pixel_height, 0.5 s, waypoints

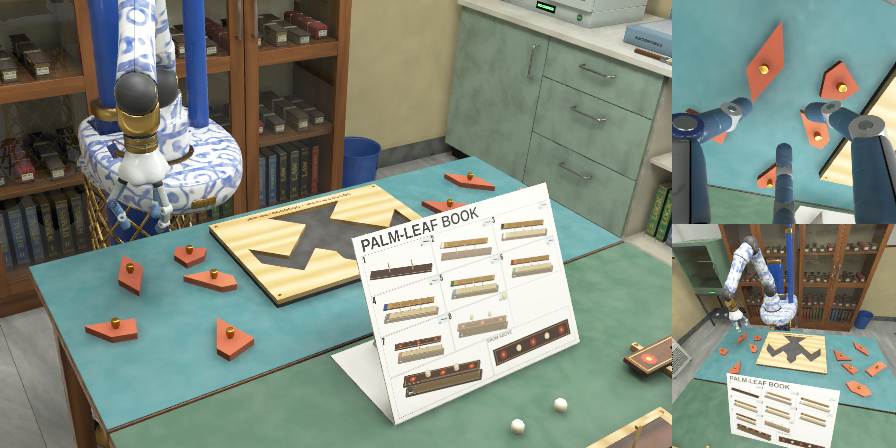R -327 712 1235, 0 100 0, 94 0 35, 55, tips 0 -42 147, 28 16 147, -27 16 147. Base. Camera 849, 2 50 87, 100 -4 0

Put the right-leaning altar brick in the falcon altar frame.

R133234100500509500469t500519496i482490494m517489494 B500500500
